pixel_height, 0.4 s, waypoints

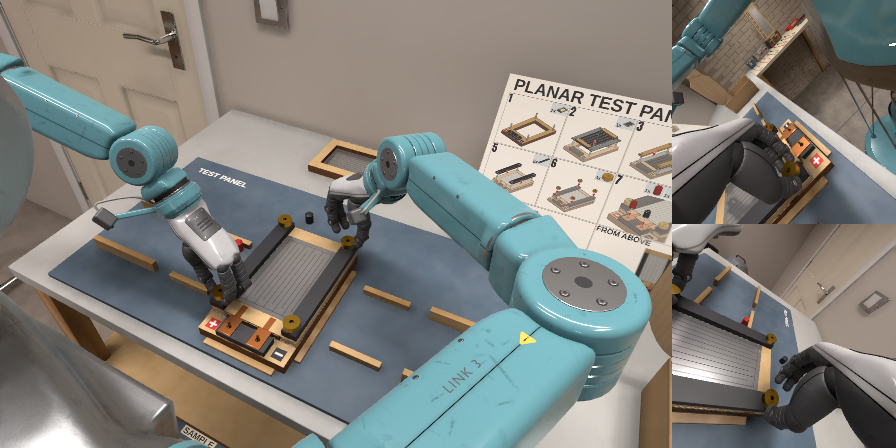R 23 529 567, 0 100 0, -56 0 83, 32, tips 15 23 124, 24 70 126, 6 70 125. L -172 546 460, 0 100 1, -85 0 52, 17, tips 16 -30 124, 24 -63 125, 6 -61 125. Base. Camera 614, 0 67 74, 100 0 0

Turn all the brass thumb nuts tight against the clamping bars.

R348237072500440499499t500500500i500500500m500499500 L220288068500579501485t499489497i499507498m500505498 B500500500
